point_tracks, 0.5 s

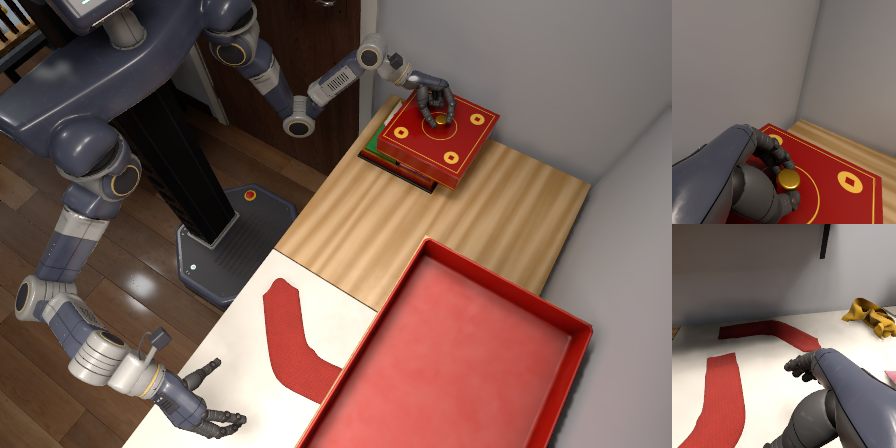R -206 317 829, 53 11 84, 47 79 -40, 96, tips 15 -12 123, 21 106 124, 4 106 125, -13 107 122, -28 104 102. L 261 -260 1097, 32 90 30, -95 32 3, 19, tips 15 -29 124, 24 -63 126, 6 -62 125, -10 -43 56, -22 -42 51. Base. Camera 1806, -4 -44 -90
0: (172.2, 406.3, 0.729)
1: (214.8, 362.7, 0.852)
2: (237.7, 420.4, 0.806)
3: (0.015, -0.012, 0.123)
4: (0.021, 0.106, 0.124)
5: (0.004, 0.106, 0.125)
6: (-0.013, 0.107, 0.122)
7: (-0.028, 0.104, 0.102)
10: (427.4, 70.9, 1.062)
11: (432.3, 121.6, 1.098)
12: (447.1, 116.5, 1.097)
13: (0.015, -0.029, 0.124)
14: (0.024, -0.063, 0.126)
15: (0.006, -0.062, 0.125)
16: (-0.010, -0.043, 0.056)
17: (-0.022, -0.042, 0.051)
base: (0.000, 0.000, 0.000)

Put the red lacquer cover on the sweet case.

0: (172.3, 406.4, 0.729)
1: (214.9, 362.8, 0.853)
2: (237.8, 420.6, 0.806)
10: (406.4, 66.6, 1.090)
11: (414.7, 115.2, 1.127)
12: (423.5, 112.1, 1.127)
13: (0.017, -0.045, 0.120)
14: (0.022, -0.054, 0.123)
15: (0.005, -0.055, 0.122)
16: (-0.010, -0.042, 0.056)
17: (-0.021, -0.041, 0.051)
